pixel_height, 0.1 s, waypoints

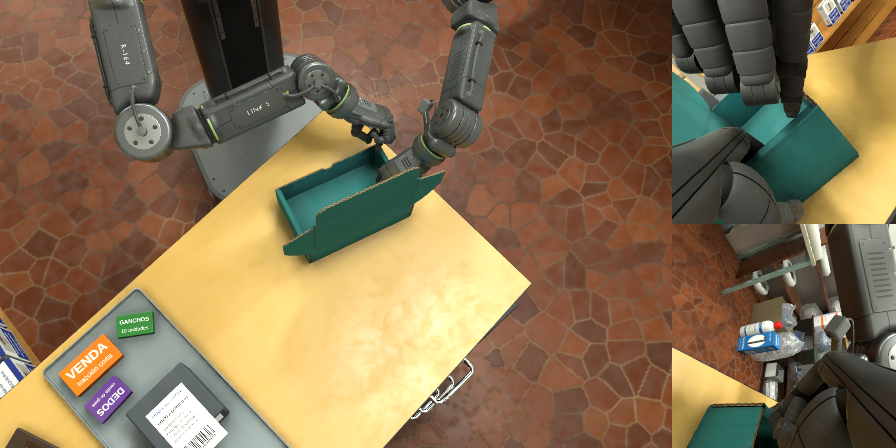R 91 1105 570, 17 85 -49, 98 -7 21, 0, tips 18 37 68, 15 40 104, 5 37 63, -9 34 55, -19 32 50. L 120 1171 521, -5 100 -4, 88 6 47, 6, tips 13 -30 104, 18 -47 104, 4 -49 104, -10 -51 102, -23 -50 91. Base. Camera 1184, 1 94 35, 100 -1 0

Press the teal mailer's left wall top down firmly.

R378148076t500500500i500502501m500499500r501500500l500500501 L391185011501501499494t501486496i500505499m500501499r500500500l500500500 B500500499
